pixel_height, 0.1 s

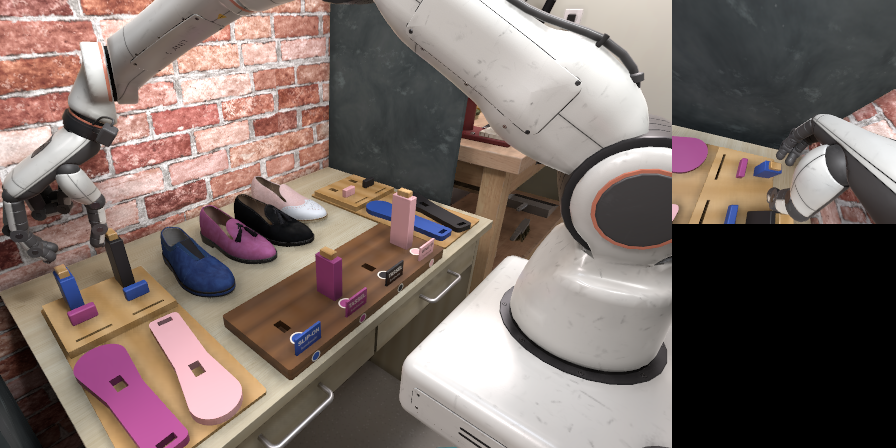R -448 351 578, 1 100 8, -92 4 -39, 50, tips 21 31 177, 34 102 178, 9 102 178, -14 57 94, -31 56 84. Base. Camera 495, 0 48 88, 100 0 0

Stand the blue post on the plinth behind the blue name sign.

R057249134498474504499t500500500r500500500l500500500 B500500500
